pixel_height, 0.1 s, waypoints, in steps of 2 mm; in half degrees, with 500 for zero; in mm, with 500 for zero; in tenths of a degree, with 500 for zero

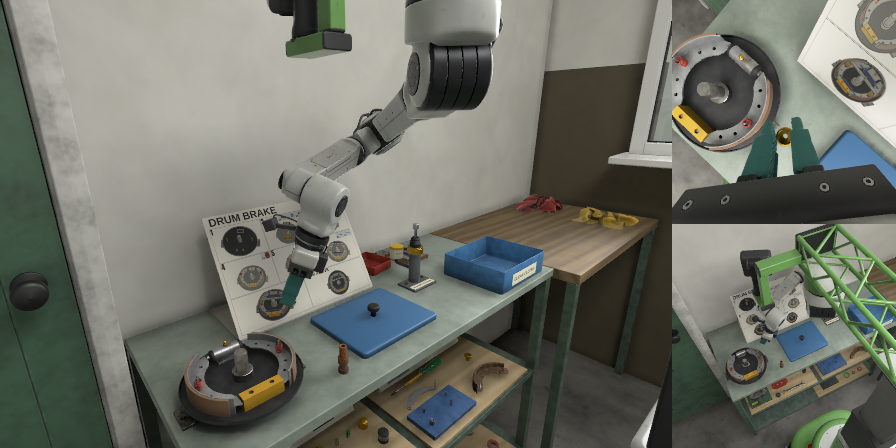R -109 377 728, -38 92 0, -1 0 100, 20. Base. Camera 1313, -1 29 96, 100 3 0

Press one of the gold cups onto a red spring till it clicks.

R276319458499486500480 B500500500
